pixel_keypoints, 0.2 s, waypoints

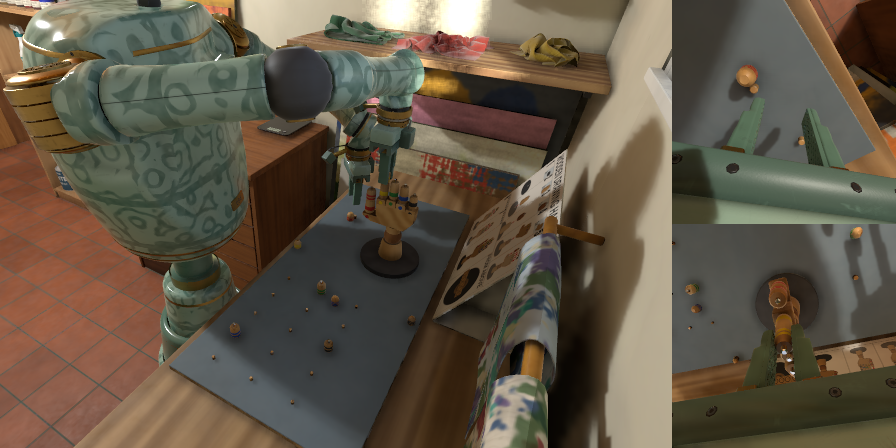R 108 -104 825, -4 81 58, 47 -50 73, 17. L 52 -80 1077, -4 81 58, -20 -58 79, 41. Base. Camera 617, 4 -82 -58

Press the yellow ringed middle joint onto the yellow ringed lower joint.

R555348500543437489554420511 L520399500 B500500500
